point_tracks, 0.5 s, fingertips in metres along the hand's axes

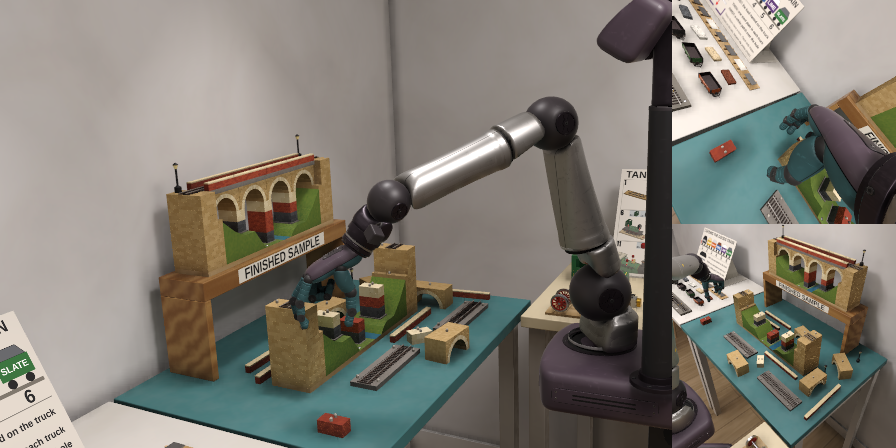R -17 170 1336, 2 98 17, -100 2 4, 63, tips 15 8 124, 24 85 126, 7 86 125, -10 40 66, -22 39 59. Camera 643, -6 -97 -23
0: (323.5, 252.6, 1.315)
1: (348.7, 318.6, 1.335)
2: (302.0, 319.2, 1.338)
3 thumb: (0.015, 0.008, 0.124)
4 index: (0.024, 0.085, 0.126)
5 middle: (0.007, 0.086, 0.125)
6 ring: (-0.010, 0.040, 0.066)
7 little: (-0.022, 0.039, 0.059)

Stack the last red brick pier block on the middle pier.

0: (324.9, 306.1, 1.268)
1: (350.9, 375.7, 1.278)
2: (307.5, 369.5, 1.312)
7 little: (-0.021, 0.039, 0.059)
